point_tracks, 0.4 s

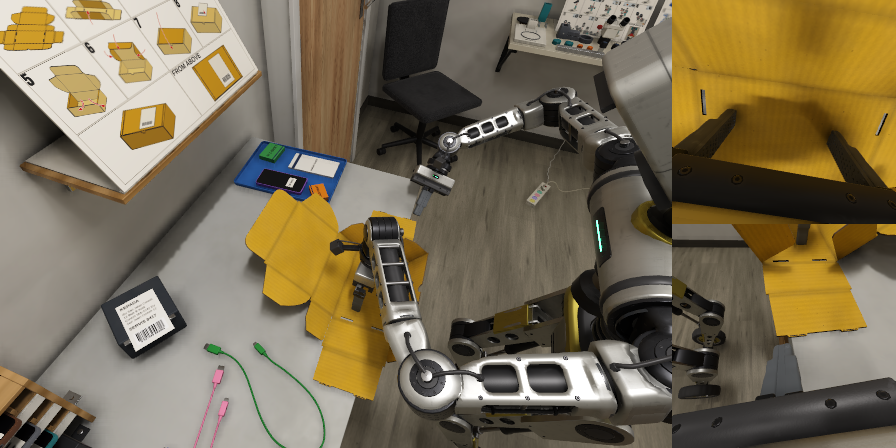R 236 -37 1050, -41 91 5, -91 -41 -2, 0. L 71 150 876, -9 64 76, 40 -68 62, 110. Base. Camera 770, 5 -66 -75
0: (434.7, 172.1, 1.044)
1: (420.1, 211.6, 1.050)
2: (413.8, 208.8, 1.050)
10: (373.1, 257.0, 0.784)
11: (373.6, 265.0, 0.916)
12: (354.8, 307.6, 0.836)
base: (0.000, 0.000, 0.000)

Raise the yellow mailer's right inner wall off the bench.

0: (430.9, 183.9, 1.053)
1: (416.5, 223.1, 1.059)
2: (410.3, 220.3, 1.058)
10: (373.1, 260.4, 0.794)
11: (374.1, 267.9, 0.925)
12: (355.4, 310.3, 0.845)
